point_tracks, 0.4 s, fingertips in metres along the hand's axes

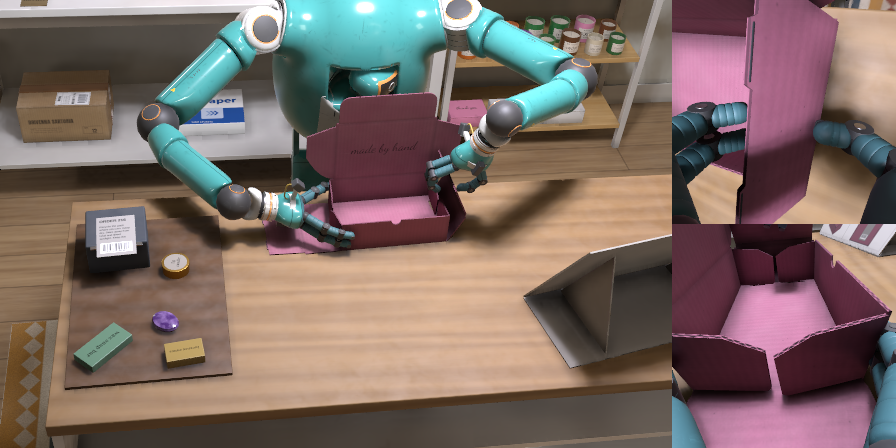R 10 -18 2019, 94 11 31, 16 68 -71, 126, tips 0 -95 133, 12 72 146, -12 74 145. L 237 -75 2031, -40 56 72, 90 11 42, 45, tips 0 30 127, 12 -32 130, -12 -32 130. Base. Camera 1373, 5 -74 -67
0: (285.8, 208.0, 1.981)
1: (334.3, 192.0, 2.071)
2: (345.2, 238.4, 1.967)
3 thumb: (0.000, -0.095, 0.133)
4 index: (0.012, 0.072, 0.146)
5 middle: (-0.012, 0.074, 0.145)
10: (473.8, 153.4, 1.944)
11: (458.2, 189.8, 2.044)
12: (432.5, 186.0, 2.017)
13 thumb: (0.000, 0.030, 0.127)
14 index: (0.012, -0.032, 0.130)
15 middle: (-0.012, -0.032, 0.130)
base: (0.000, 0.000, 0.000)

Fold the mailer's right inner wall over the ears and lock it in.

0: (286.9, 208.9, 1.984)
1: (335.0, 192.6, 2.075)
2: (346.3, 239.1, 1.971)
3 thumb: (0.000, -0.068, 0.147)
4 index: (0.012, 0.041, 0.152)
5 middle: (-0.012, 0.056, 0.150)
10: (452.8, 150.8, 1.928)
11: (444.2, 186.8, 2.031)
12: (417.0, 185.1, 2.009)
13 thumb: (0.000, 0.029, 0.130)
14 index: (0.012, -0.033, 0.131)
